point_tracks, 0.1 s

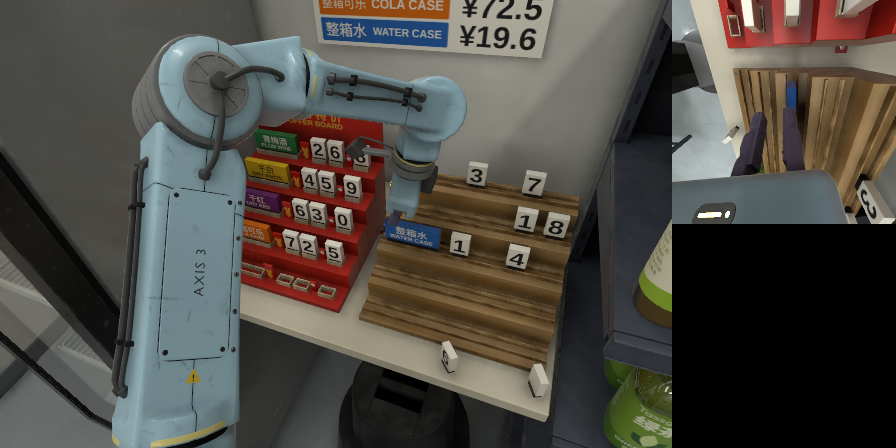R 102 -26 747, -14 68 72, 22 -69 69, 20. Base. Camera 678, -11 -72 -69
0: (414.3, 150.5, 0.660)
1: (393.9, 215.4, 0.733)
2: (396.8, 199.7, 0.760)
base: (0.000, 0.000, 0.000)

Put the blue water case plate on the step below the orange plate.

0: (435.9, 153.8, 0.657)
1: (406.6, 214.2, 0.735)
2: (412.6, 198.9, 0.761)
